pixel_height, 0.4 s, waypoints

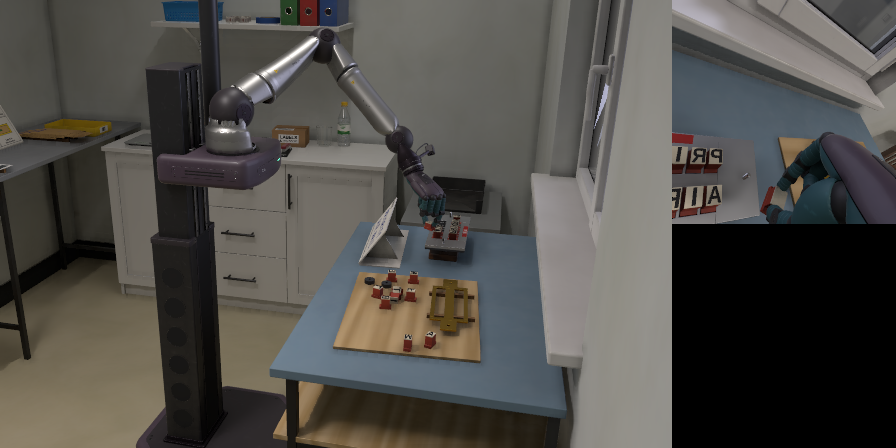R 262 625 1767, -1 100 -1, 67 0 -74, 7, tips 15 32 124, 15 62 125, 7 45 63, -10 42 56, -22 41 51. Base. Camera 750, 0 34 94, 100 -1 0

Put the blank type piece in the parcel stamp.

R438211116501436499493t501513496i502488496m500500500r500500500l501500500 B500500500
